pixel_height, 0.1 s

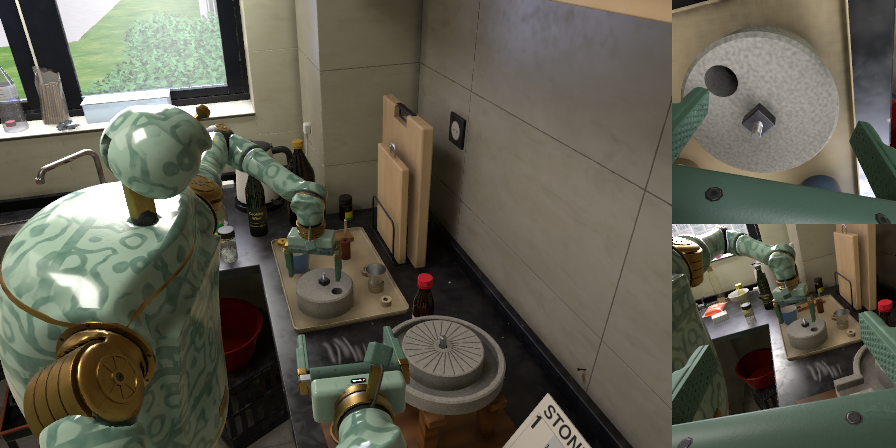R -3 499 548, -13 7 99, 99 1 13, 110. L -78 755 1077, 1 100 0, -98 1 20, 110. Base. Camera 863, -2 49 87, 100 3 0

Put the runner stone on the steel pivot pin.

R345340363500500500500 L313275101500501500500 B500500500
